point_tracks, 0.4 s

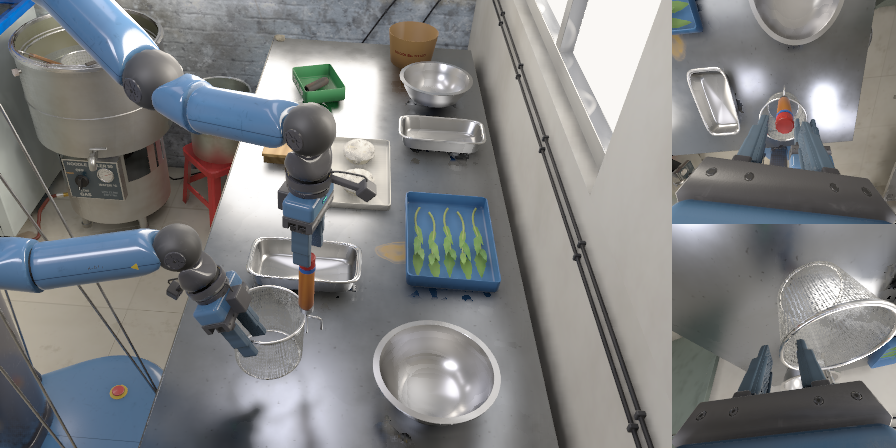R -145 200 1126, 46 73 51, 22 -64 73, 36. L -45 40 1056, -4 77 63, -34 59 -74, 42. Base. Camera 1796, 4 -77 -64
0: (213.0, 291.7, 1.065)
1: (246.1, 351.4, 1.106)
2: (256.2, 326.5, 1.146)
10: (308.0, 187.9, 0.980)
11: (299.8, 259.6, 1.033)
12: (314.1, 235.9, 1.079)
base: (0.000, 0.000, 0.000)

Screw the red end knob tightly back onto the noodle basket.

0: (170.2, 274.5, 1.015)
1: (205.6, 338.0, 1.056)
2: (217.2, 312.6, 1.098)
10: (279.1, 158.3, 1.001)
11: (283.3, 233.9, 1.042)
12: (291.5, 212.7, 1.093)
